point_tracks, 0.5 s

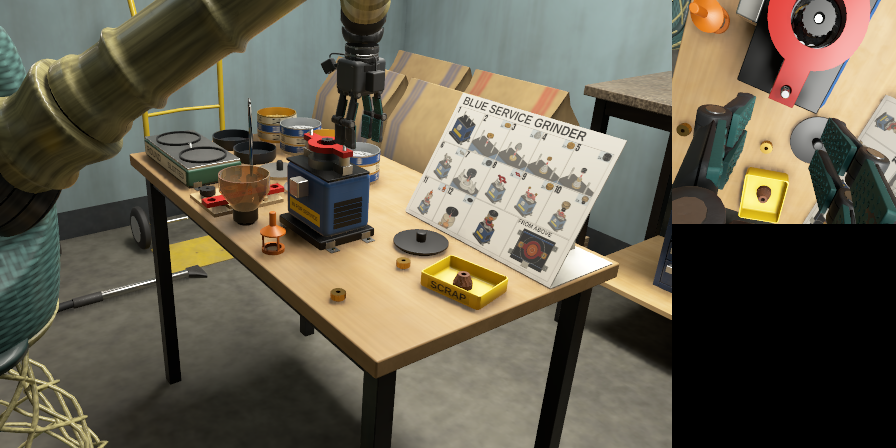R 44 -174 1290, -2 91 42, 75 -26 61, 58. Base. Camera 611, 2 -91 -41
0: (360.2, 71.9, 1.240)
1: (342.9, 137.3, 1.266)
2: (372.1, 130.2, 1.314)
base: (0.000, 0.000, 0.000)

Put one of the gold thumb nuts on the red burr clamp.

0: (402.7, 130.4, 1.198)
1: (388.9, 196.0, 1.228)
2: (407.7, 188.1, 1.267)
